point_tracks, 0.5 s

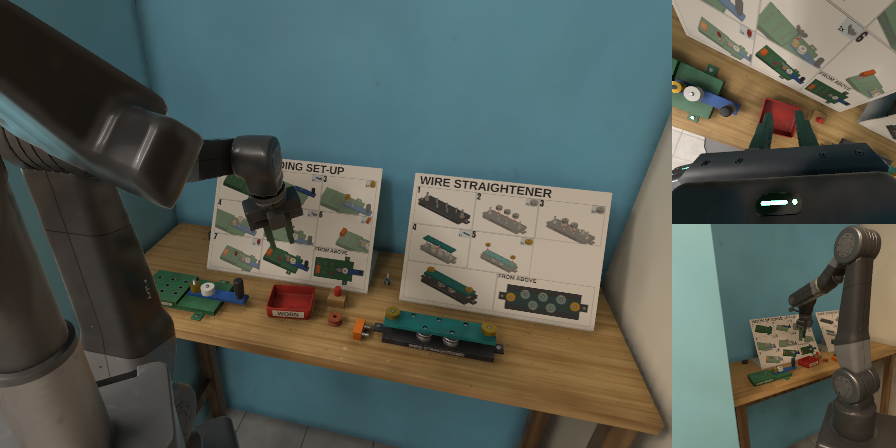R -119 35 934, 9 70 71, 94 -30 17, 30. Base. Camera 659, 1 -87 -50
0: (269.4, 198.3, 0.849)
1: (269.5, 242.4, 0.930)
2: (291.4, 235.5, 0.938)
base: (0.000, 0.000, 0.000)

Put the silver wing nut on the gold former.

0: (328.2, 200.4, 0.855)
1: (325.4, 240.4, 0.945)
2: (347.8, 237.7, 0.941)
